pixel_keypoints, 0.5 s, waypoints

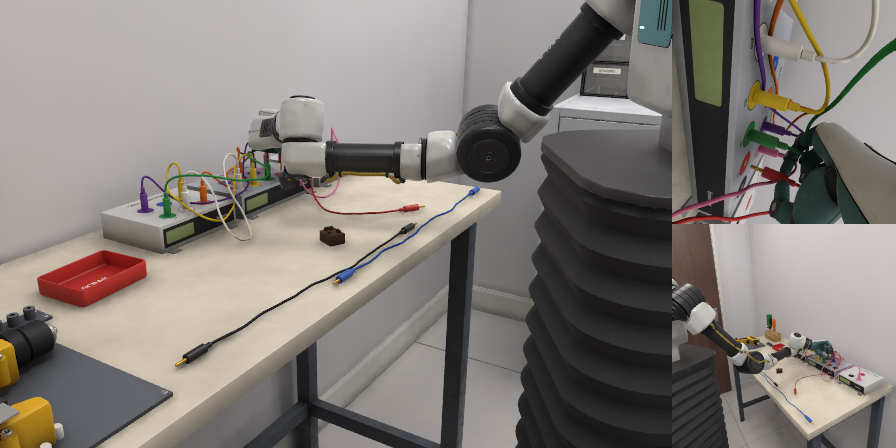R -106 -147 1320, 27 13 95, -95 -13 28, 0, tips 18 35 107, 20 55 108, 6 45 62, -11 43 56, -22 42 50. Base. Camera 390, -1 -94 -33

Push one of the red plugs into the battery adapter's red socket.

R423367500448391501442389499t501507497i501492495m500500501r500500500l500500500 B500499500
